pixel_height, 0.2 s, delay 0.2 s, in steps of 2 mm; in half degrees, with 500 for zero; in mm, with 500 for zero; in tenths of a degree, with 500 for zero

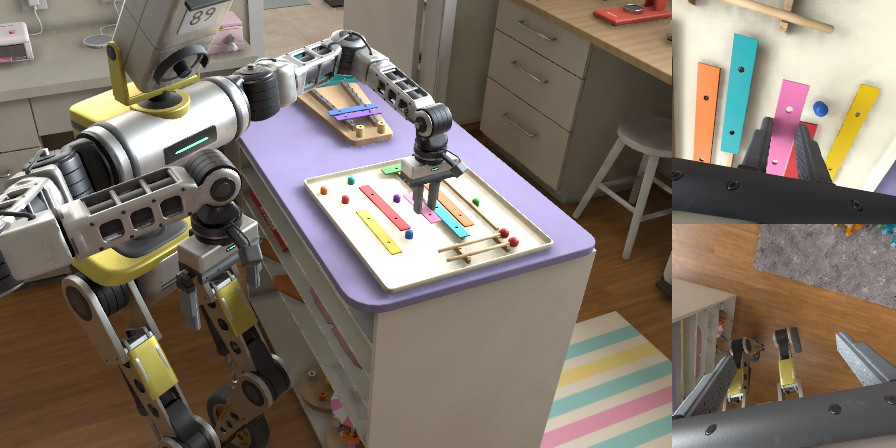R -149 701 800, 0 100 0, -62 0 -78, 110. L 214 875 1319, 1 100 -1, -90 0 -44, 25. Base. Camera 1719, 1 58 82, 100 -2 0

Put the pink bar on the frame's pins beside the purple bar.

R223298509 L410174431501463500475 B500500500
